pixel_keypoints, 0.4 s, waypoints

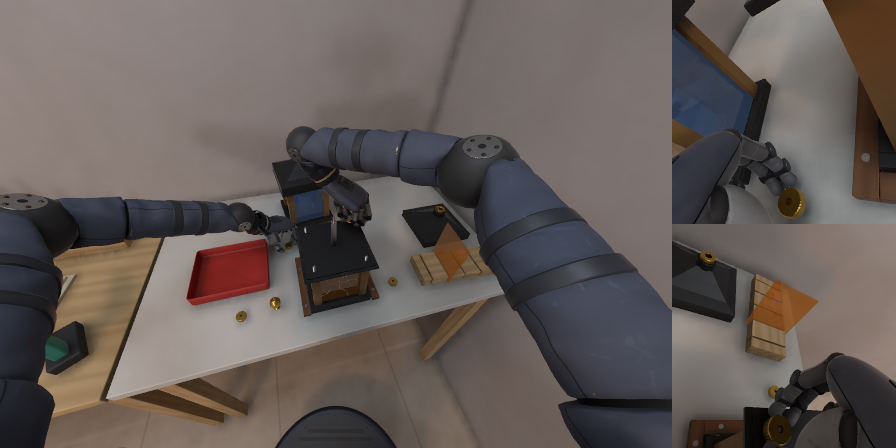R 39 -12 592, -1 71 71, 97 19 -18, 19, tips 15 29 124, 24 63 125, 7 64 124, -10 40 65, -21 39 59. L -159 68 747, 1 70 71, -63 56 -54, 34, tips 15 -22 124, 24 -71 126, 6 -71 126, -10 -40 66, -21 -39 60. Base. Head 0 45. Camera 590, 0 -71 -71

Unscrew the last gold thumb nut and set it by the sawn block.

R517434499510491494518491506t504525491i498488496m499490496r500500496l501500496 L444490500445537500457522500t500499500i499500499m500499500r500500500l500500500 E500500
